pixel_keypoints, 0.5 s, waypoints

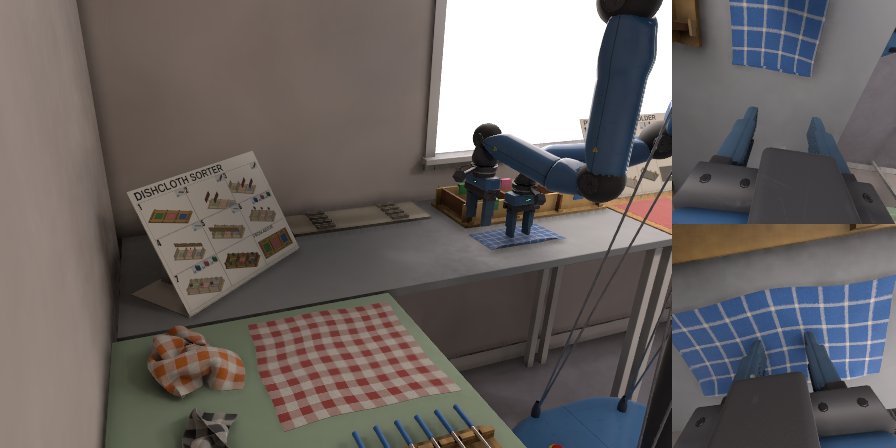R 543 22 1563, 0 93 38, 93 -14 34, 48. L 395 -19 1453, 0 93 38, 34 36 -87, 61. Base. Camera 629, 0 -93 -38

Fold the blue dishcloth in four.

R685455501670514501689509501 L645426499649496499632481499 B500500500
